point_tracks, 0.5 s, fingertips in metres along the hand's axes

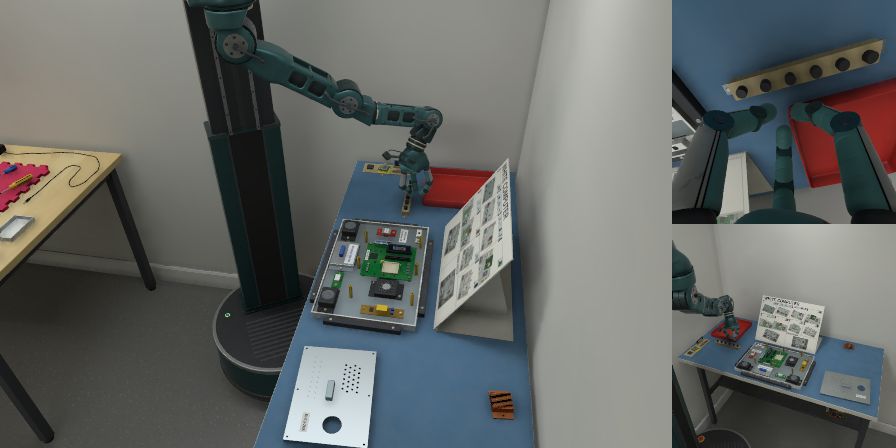R 258 -108 1711, 16 76 62, 83 -45 33, 19, tips 0 -18 152, 15 9 152, -15 9 153. Base. Camera 1043, -5 -79 -62
0: (412.5, 158.0, 1.636)
1: (410.5, 191.9, 1.705)
2: (419.9, 186.8, 1.718)
3 thumb: (0.000, -0.018, 0.152)
4 index: (0.015, 0.009, 0.152)
5 middle: (-0.015, 0.009, 0.153)
base: (0.000, 0.000, 0.000)

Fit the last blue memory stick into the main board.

0: (411.1, 142.1, 1.675)
1: (409.6, 177.2, 1.735)
2: (411.0, 170.7, 1.764)
5 middle: (-0.016, 0.009, 0.153)
